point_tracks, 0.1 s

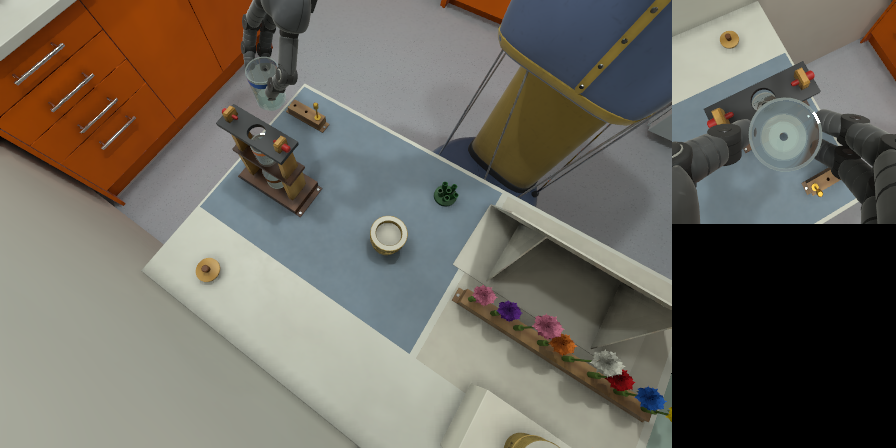R -127 -271 579, -40 49 78, -42 -85 32, 51, tips 0 -37 176, 15 36 178, -15 36 178. Base. Camera 782, -4 -33 -94
0: (282.2, 5.6, 0.486)
1: (271.3, 87.1, 0.568)
2: (257.8, 59.6, 0.591)
3: (0.000, -0.037, 0.176)
4: (0.015, 0.036, 0.178)
5: (-0.015, 0.036, 0.178)
base: (0.000, 0.000, 0.000)

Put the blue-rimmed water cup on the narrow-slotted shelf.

0: (277.4, 9.6, 0.484)
1: (266.2, 88.2, 0.568)
2: (255.1, 66.5, 0.586)
3: (0.000, -0.021, 0.172)
4: (0.015, 0.025, 0.176)
5: (-0.015, 0.023, 0.176)
